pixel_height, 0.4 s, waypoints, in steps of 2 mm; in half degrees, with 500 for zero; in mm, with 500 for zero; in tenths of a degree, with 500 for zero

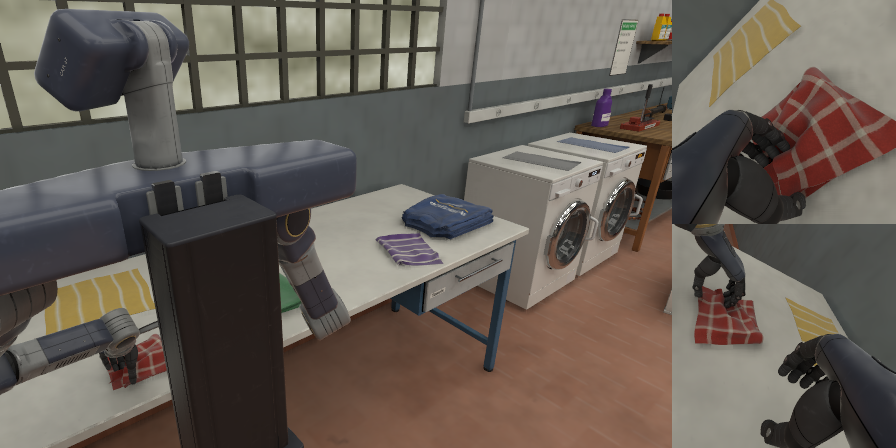R -311 678 1082, -17 98 -1, -98 -17 -6, 51, tips 15 14 124, 21 80 125, 4 80 125, -12 81 122, -27 82 109. L -511 791 901, -1 100 1, 56 2 -83, 48, tips 15 -17 124, 21 -81 125, 4 -80 125, -12 -77 121, -28 -80 110. Base. Camera 1611, 0 40 92, 100 0 0

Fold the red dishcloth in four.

R221293466500500500501t500500500i500500500m500499500r500500500l500500500 L130371410500500500502t500503500i500500500m500500500r500497500l500499500 B500500500
